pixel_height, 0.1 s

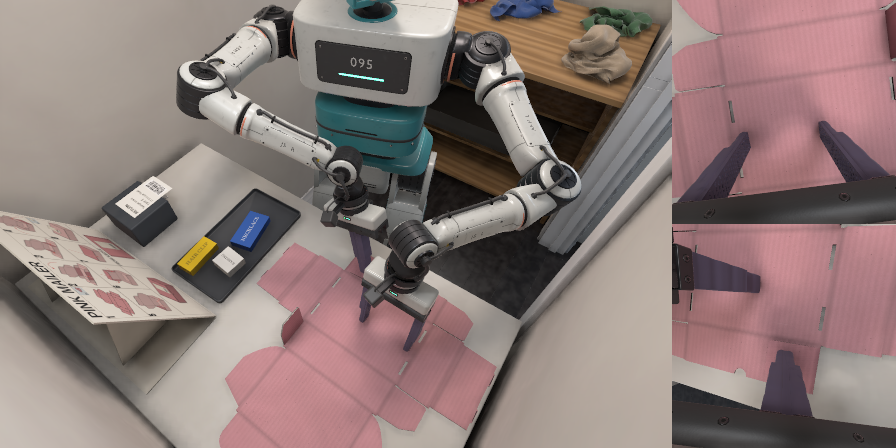R 41 777 459, 16 94 -29, -77 31 56, 0. L 77 783 314, -11 98 -15, -81 0 59, 94. Base. Camera 800, -3 80 60, 100 3 0

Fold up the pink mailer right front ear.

R361259041506500509500 L384329008501501500501
